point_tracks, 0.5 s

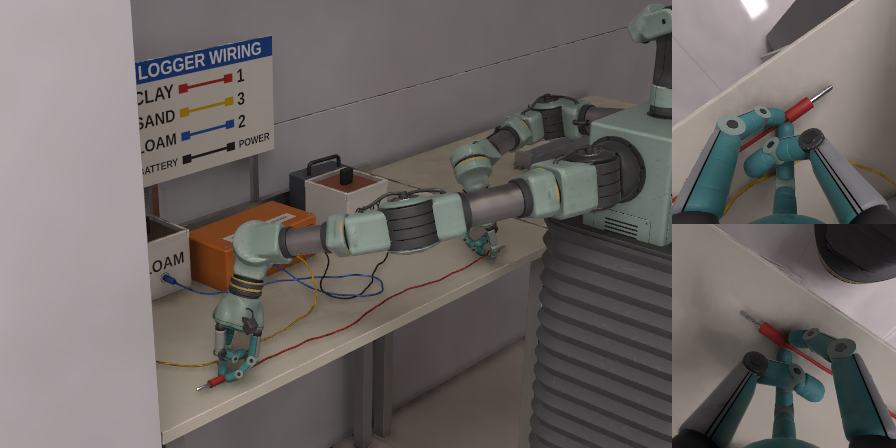R 346 58 2445, 24 78 57, -66 57 -50, 23, tips 0 29 102, 13 7 146, -13 8 146. L -197 268 1927, -24 96 12, -66 -7 -75, 14, tips 0 -28 102, 8 -3 144, -8 -2 144. Base. Camera 1821, 0 -93 -37
0: (479.0, 206.7, 2.377)
1: (493.2, 243.2, 2.456)
2: (482.1, 254.2, 2.435)
3: (0.000, 0.029, 0.102)
4: (0.013, 0.007, 0.146)
5: (-0.013, 0.008, 0.146)
10: (239.6, 308.8, 1.912)
11: (217.2, 373.3, 1.914)
12: (231.5, 372.7, 1.940)
13: (0.000, -0.028, 0.102)
14: (0.008, -0.003, 0.144)
15: (-0.008, -0.002, 0.144)
base: (0.000, 0.000, 0.000)

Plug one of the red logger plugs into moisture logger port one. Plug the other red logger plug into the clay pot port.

0: (478.9, 207.7, 2.378)
1: (493.5, 243.8, 2.458)
2: (481.7, 255.5, 2.435)
3: (0.000, 0.029, 0.101)
4: (0.014, 0.010, 0.148)
5: (-0.016, 0.007, 0.149)
10: (239.6, 309.1, 1.912)
11: (220.2, 373.5, 1.919)
12: (228.5, 373.1, 1.934)
13: (0.000, -0.027, 0.099)
14: (0.000, -0.003, 0.141)
15: (-0.001, -0.003, 0.141)
